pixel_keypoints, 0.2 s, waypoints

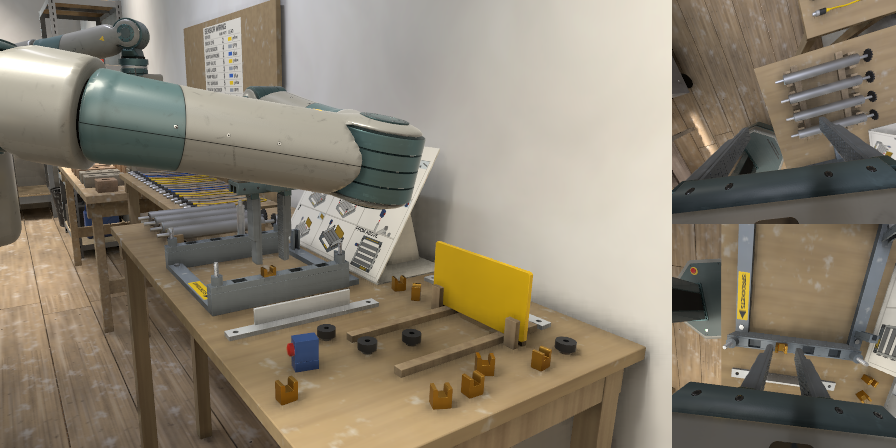R -118 55 955, 0 97 24, 86 -12 50, 40. L -498 -209 1349, 0 97 24, 91 -10 40, 128. Base. Camera 375, 1 -97 -24

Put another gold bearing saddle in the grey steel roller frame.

R459424507445525508475519505 L301304500 B500500500
